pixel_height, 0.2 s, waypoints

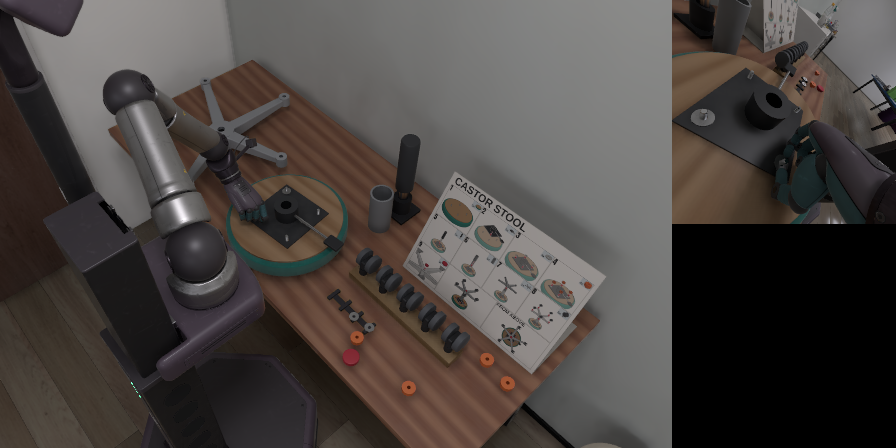R -218 1243 1044, 0 100 0, 71 0 -70, 9, tips 17 29 107, 18 63 108, 6 45 63, -10 43 56, -22 41 51. Base. Camera 1307, 1 77 64, 100 -1 0

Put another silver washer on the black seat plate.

R253216065499498500508t500495501i499506500m500499502r500500501l501500501 B499500500
